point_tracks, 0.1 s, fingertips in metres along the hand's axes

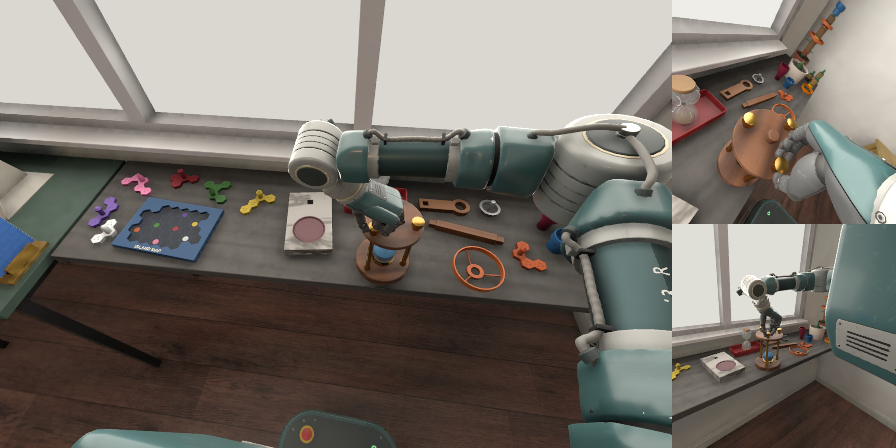R 76 4 570, -1 59 81, 100 -5 4, 19, tips 13 30 124, 24 63 125, 6 63 125, -10 43 56, -22 42 51. Base. Camera 655, 0 -60 -80
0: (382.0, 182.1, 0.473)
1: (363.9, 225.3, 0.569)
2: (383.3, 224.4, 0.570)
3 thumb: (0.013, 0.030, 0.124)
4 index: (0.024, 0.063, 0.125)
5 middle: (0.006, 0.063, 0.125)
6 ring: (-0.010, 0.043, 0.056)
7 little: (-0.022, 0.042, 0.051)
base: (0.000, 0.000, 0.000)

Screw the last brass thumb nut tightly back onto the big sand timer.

0: (381.8, 182.2, 0.473)
1: (367.8, 225.6, 0.569)
2: (379.6, 225.0, 0.570)
3 thumb: (0.016, 0.038, 0.122)
4 index: (0.023, 0.060, 0.124)
5 middle: (0.006, 0.060, 0.124)
6 ring: (-0.011, 0.042, 0.056)
7 little: (-0.021, 0.042, 0.051)
